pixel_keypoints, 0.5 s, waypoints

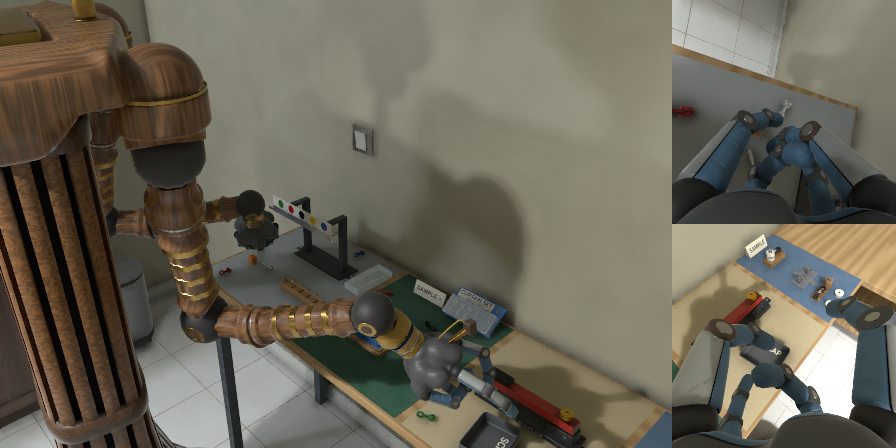R 280 342 1211, 75 63 21, -56 77 -29, 0, tips 0 -30 166, 87 0 179, 0 -26 113, -88 0 179. L -244 65 1999, -2 42 91, -25 -88 40, 0, tips 0 -19 149, 15 0 179, 0 23 111, -15 0 179. Base. Camera 1059, -2 -88 -48

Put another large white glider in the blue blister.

R599709500647754501639771499t500500500i500500500m500500500r500500500 L420510507422527507425539505t500493490i501500500m500503503r499500500 B500500500
